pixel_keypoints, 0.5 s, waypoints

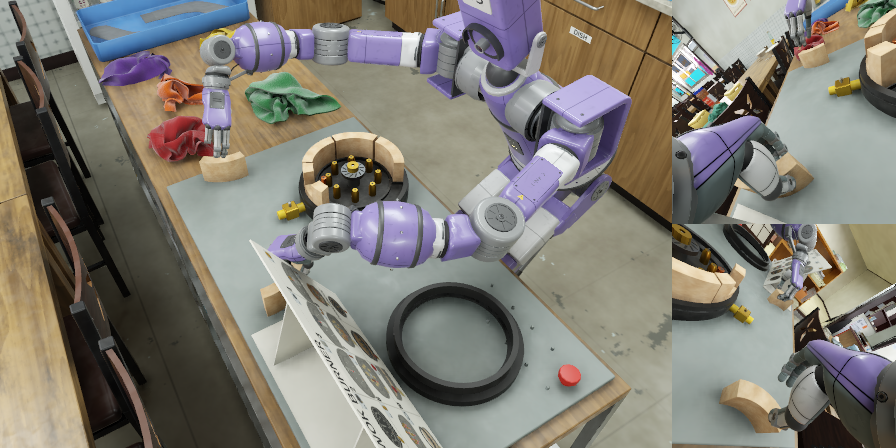R -285 -192 1364, -21 70 68, 16 71 -68, 40, tips 15 20 124, 23 74 125, 6 75 125, -10 40 66. L -86 101 1150, 4 69 73, 90 29 -33, 19, tips 15 -31 124, 23 -66 125, 5 -65 125, -10 -43 56. Base. Camera 967, -4 -69 -73

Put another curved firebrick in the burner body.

R387327506383379504384399507t500500500i500499500m500500500r500500500 L452513500462574502453569498t503460480i498521492m500520491r500500500 B500500500
